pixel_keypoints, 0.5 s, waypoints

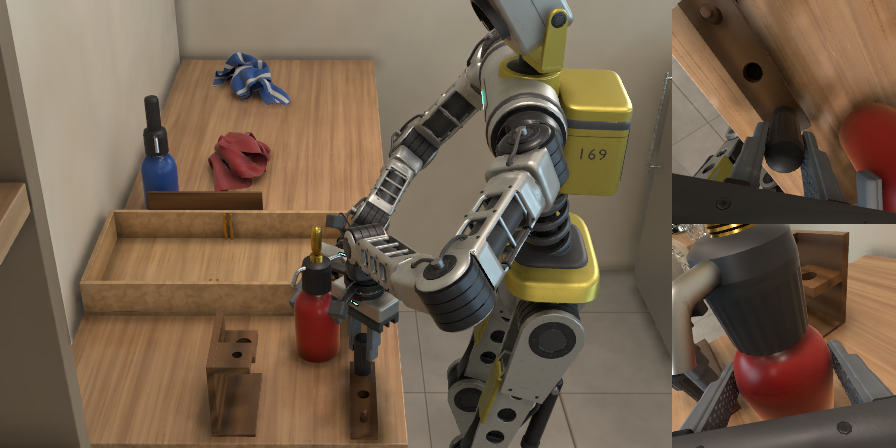R -33 148 1621, -47 73 -49, -86 -26 43, 79. L 47 210 1565, -1 85 52, -70 -37 60, 30. Base. Camera 1070, 0 -85 -52

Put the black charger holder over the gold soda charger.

R512547500502634501459612499 L528590497518668495535684499 B500500500
